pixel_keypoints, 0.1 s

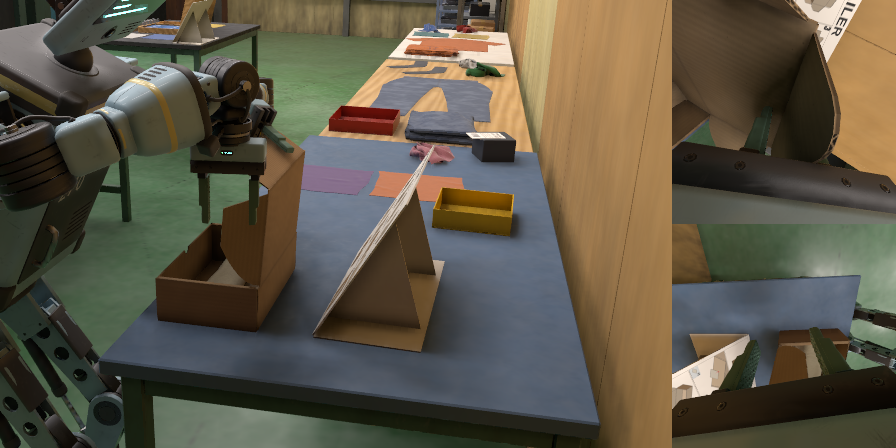R -167 -14 1225, -4 94 33, -100 -3 -1, 62. L -102 -128 1481, 66 58 -47, 44 -81 -38, 30. Base. Camera 662, 3 -94 -34

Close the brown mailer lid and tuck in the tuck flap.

R393374500 L405340497449378499434412501 B500500500
